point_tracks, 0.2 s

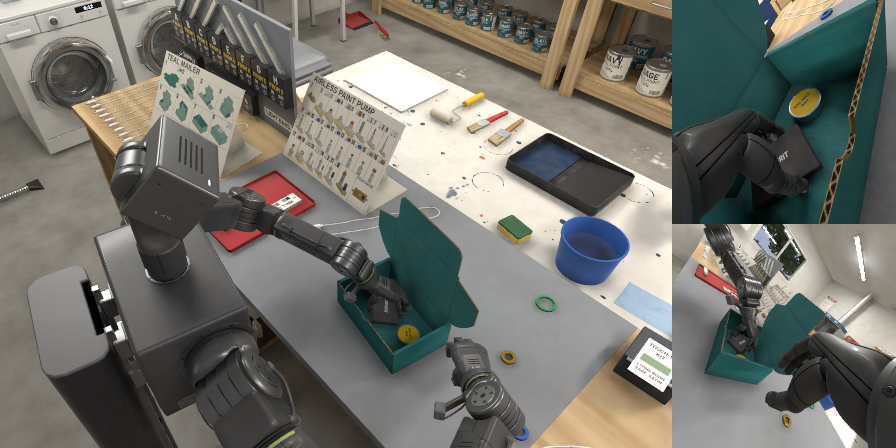R 226 273 1001, -1 41 91, -4 -91 41, 34, tips 13 16 104, 17 62 105, 4 62 105, -10 63 102, -23 64 92. L 125 222 1313, 0 72 69, -100 -6 6, 62, tips 14 -3 105, 17 -79 107, 4 -77 105, -10 -78 102, -23 -76 91. Base. Camera 1089, 0 -72 -69
0: (467.9, 353.7, 0.891)
1: (454.5, 379.6, 0.989)
2: (450.7, 351.0, 1.012)
3: (0.013, 0.016, 0.104)
4: (0.017, 0.062, 0.105)
5: (0.004, 0.062, 0.105)
6: (-0.010, 0.063, 0.102)
7: (-0.023, 0.064, 0.092)
10: (388.0, 280.1, 1.230)
11: (368.3, 309.8, 1.316)
12: (401.0, 311.9, 1.311)
13: (0.014, -0.003, 0.105)
14: (0.017, -0.079, 0.107)
15: (0.004, -0.077, 0.105)
16: (-0.010, -0.078, 0.102)
17: (-0.023, -0.076, 0.091)
base: (0.000, 0.000, 0.000)

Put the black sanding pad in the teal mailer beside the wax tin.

0: (467.9, 353.7, 0.891)
1: (454.5, 379.5, 0.990)
2: (450.7, 351.1, 1.012)
3: (0.012, 0.016, 0.104)
5: (0.004, 0.063, 0.105)
6: (-0.010, 0.062, 0.102)
7: (-0.024, 0.064, 0.092)
10: (387.6, 281.1, 1.234)
11: (370.9, 310.8, 1.319)
12: (397.6, 312.5, 1.315)
13: (0.014, -0.025, 0.103)
14: (0.017, -0.076, 0.107)
15: (0.004, -0.068, 0.105)
16: (-0.010, -0.074, 0.102)
17: (-0.024, -0.077, 0.090)
